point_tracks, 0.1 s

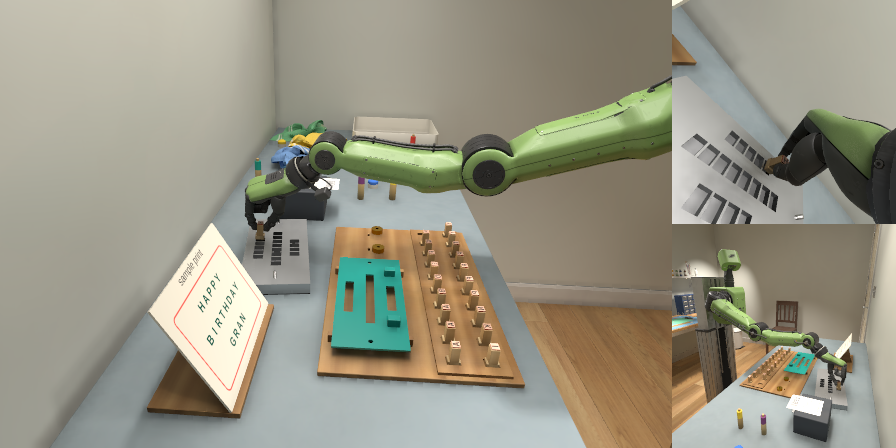R -157 1 990, -22 72 65, -98 -16 -15, 1, tips 16 35 124, 16 57 126, 6 45 64, -10 42 56. Base. Camera 482, 3 -91 -42
0: (266.6, 178.4, 0.911)
1: (264.6, 224.5, 0.991)
2: (254.4, 222.9, 0.988)
3: (0.016, 0.035, 0.124)
4: (0.016, 0.057, 0.126)
5: (0.006, 0.045, 0.064)
6: (-0.010, 0.042, 0.056)
base: (0.000, 0.000, 0.000)

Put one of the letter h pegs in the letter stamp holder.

0: (266.6, 179.8, 0.912)
1: (264.4, 225.7, 0.992)
2: (254.6, 224.2, 0.989)
3: (0.017, 0.049, 0.119)
4: (0.019, 0.044, 0.121)
5: (0.006, 0.044, 0.063)
6: (-0.010, 0.041, 0.056)
